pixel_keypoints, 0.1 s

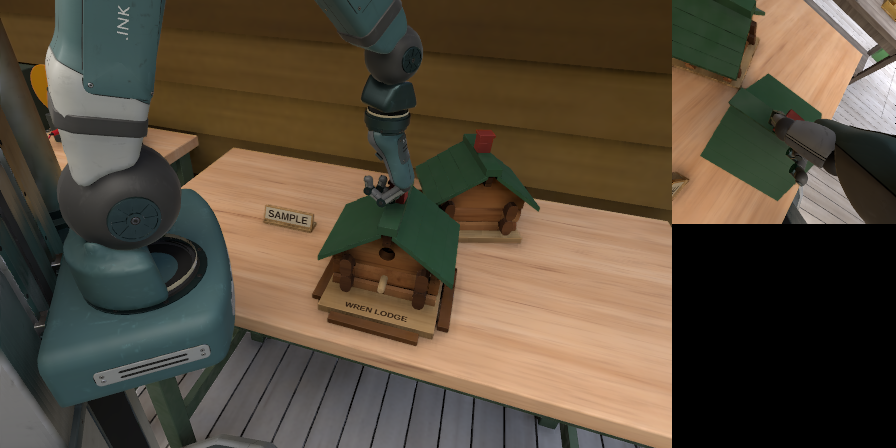R 46 -48 701, -56 49 67, 70 71 6, 0, tips 68 82 78, 22 50 73, 6 34 82. Base. Camera 1375, 2 -82 -57

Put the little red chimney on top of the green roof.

R574392500522450500530462500t522475510i500499500m500500500
